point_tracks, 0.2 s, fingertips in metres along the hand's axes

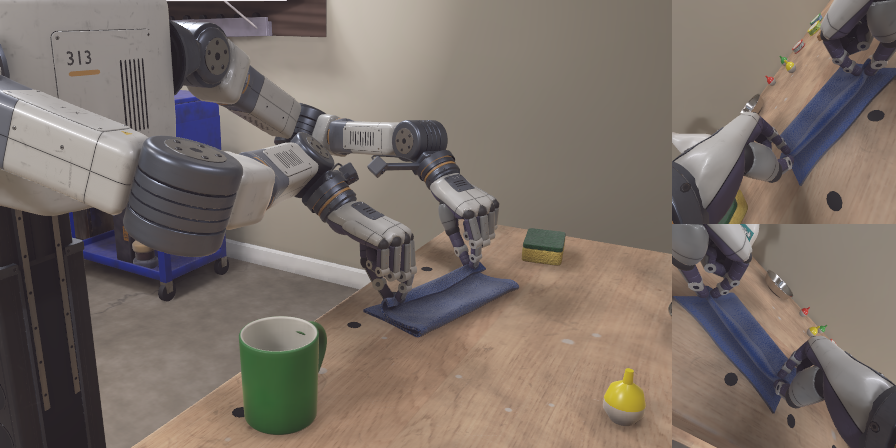R 80 97 916, 16 98 12, 86 -8 -50, 0, tips 16 38 123, 16 55 124, 6 45 63, -10 43 56, -22 42 51. L 211 57 1036, 19 97 14, -45 -4 89, 0, tips 15 -39 123, 16 -55 124, 7 -45 63, -10 -43 56, -22 -42 51. Base. Camera 404, 1 -95 -31
0: (379.6, 207.7, 0.902)
1: (386.2, 293.0, 0.921)
2: (399.3, 292.6, 0.911)
3 thumb: (0.016, 0.038, 0.123)
4 index: (0.016, 0.055, 0.124)
5 middle: (0.006, 0.045, 0.063)
6 ring: (-0.010, 0.043, 0.056)
7 little: (-0.022, 0.042, 0.051)
10: (457.0, 184.2, 1.019)
11: (465.4, 258.8, 1.044)
12: (473.4, 259.9, 1.027)
13 thumb: (0.015, -0.039, 0.123)
14 index: (0.016, -0.055, 0.124)
15 middle: (0.007, -0.045, 0.063)
16 ring: (-0.010, -0.043, 0.056)
17 little: (-0.022, -0.042, 0.051)
base: (0.000, 0.000, 0.000)

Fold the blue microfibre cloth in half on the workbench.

0: (378.0, 211.1, 0.905)
1: (385.5, 296.1, 0.923)
2: (398.5, 295.6, 0.913)
3 thumb: (0.016, 0.046, 0.120)
4 index: (0.017, 0.047, 0.121)
6 ring: (-0.011, 0.043, 0.056)
7 little: (-0.021, 0.041, 0.051)
10: (456.3, 187.3, 1.022)
11: (464.6, 261.6, 1.047)
12: (472.6, 262.8, 1.029)
13 thumb: (0.016, -0.047, 0.120)
14 index: (0.017, -0.047, 0.121)
17 little: (-0.021, -0.042, 0.051)
